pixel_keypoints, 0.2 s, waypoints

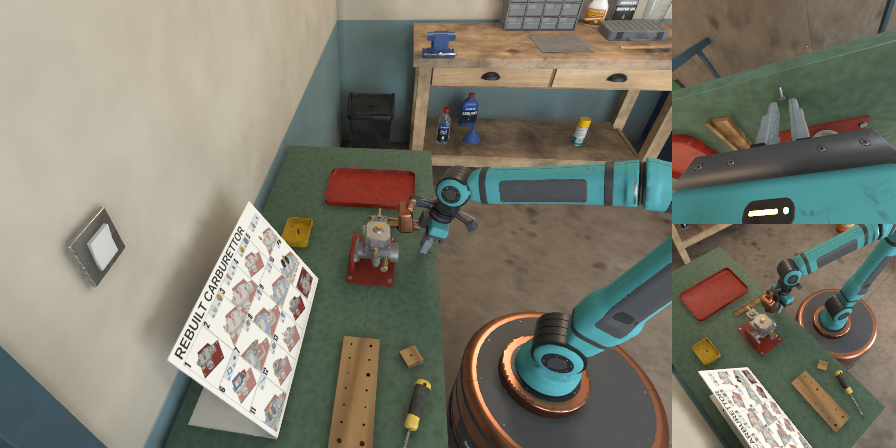R 251 63 1183, -21 70 68, -16 66 -73, 15. Camera 871, -4 -75 -66

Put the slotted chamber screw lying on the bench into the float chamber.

R602491506
